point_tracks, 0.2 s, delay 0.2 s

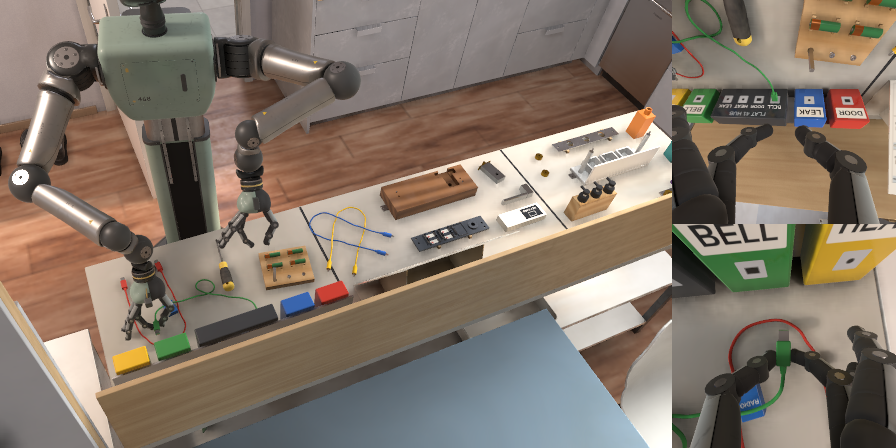R -502 277 1691, 8 91 42, -92 22 -32, 9, tips 0 -15 142, 23 78 145, 0 12 145, -23 83 143. L -215 47 1687, 8 96 27, 96 -15 25, 25, tips 0 22 145, 23 -102 129, 0 -20 146, -23 -102 129. Base. Camera 1558, 7 -63 -77
0: (145.9, 285.4, 1.641)
1: (160.1, 321.1, 1.696)
2: (149.4, 324.0, 1.687)
3: (0.000, -0.015, 0.142)
4: (0.023, 0.078, 0.145)
5: (0.000, 0.012, 0.145)
6: (-0.023, 0.083, 0.143)
10: (252.4, 197.9, 1.655)
11: (265.5, 238.5, 1.692)
12: (249.6, 241.1, 1.681)
13: (0.000, 0.022, 0.145)
14: (0.023, -0.102, 0.129)
15: (0.000, -0.020, 0.146)
16: (-0.023, -0.102, 0.129)
base: (0.000, 0.000, 0.000)

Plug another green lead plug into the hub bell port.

0: (146.7, 287.4, 1.648)
1: (159.1, 323.3, 1.701)
2: (151.8, 325.3, 1.695)
3: (0.000, -0.005, 0.139)
4: (0.023, 0.077, 0.146)
5: (0.000, -0.008, 0.136)
6: (-0.023, 0.089, 0.139)
10: (252.4, 197.9, 1.655)
11: (265.6, 238.5, 1.692)
12: (249.4, 241.1, 1.681)
13: (0.000, 0.022, 0.144)
15: (0.000, -0.021, 0.147)
16: (-0.023, -0.102, 0.130)
